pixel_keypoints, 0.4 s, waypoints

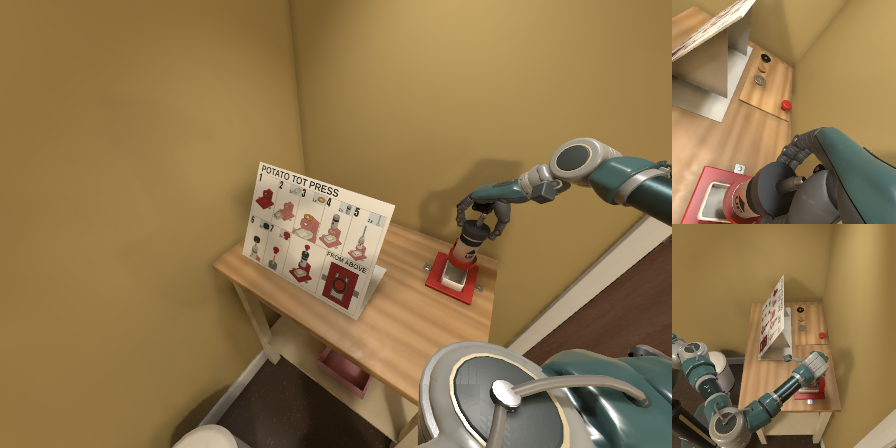R 341 7 570, 1 78 63, -64 -48 60, 56, tips 15 8 124, 23 79 126, 7 78 126, -10 40 66, -21 39 59. Base. Camera 563, 0 -77 -64

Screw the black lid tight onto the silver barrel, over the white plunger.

R659439496644515498632493496t502530495i499486498m499485495r500500497l500500497 B500500500
